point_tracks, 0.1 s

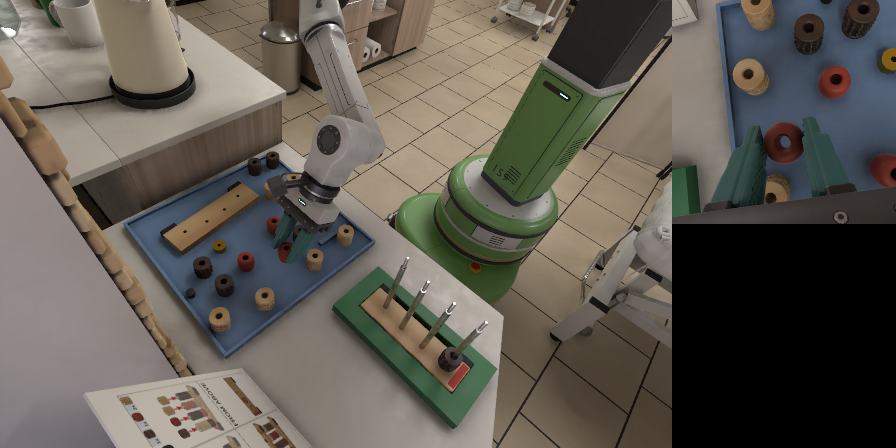R -91 46 685, -45 80 41, -70 -60 39, 33. Base. Camera 1366, 11 -63 -77
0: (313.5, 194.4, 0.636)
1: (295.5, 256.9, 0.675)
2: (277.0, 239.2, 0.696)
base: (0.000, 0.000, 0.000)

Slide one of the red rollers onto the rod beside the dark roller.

0: (325.2, 178.8, 0.594)
1: (303.7, 244.9, 0.635)
2: (287.2, 229.9, 0.651)
